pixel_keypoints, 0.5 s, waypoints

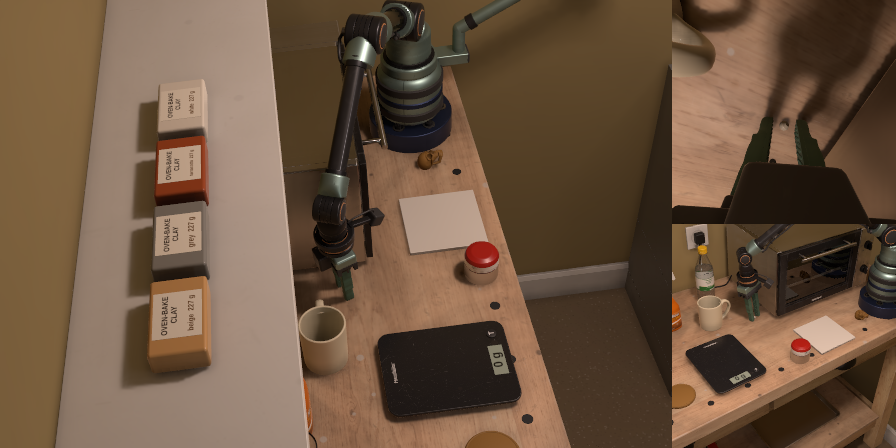R 16 116 1778, 12 60 79, -43 -69 58, 22. Camera 1358, -8 -70 -71

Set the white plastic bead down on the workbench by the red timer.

R501535499511597503507585496
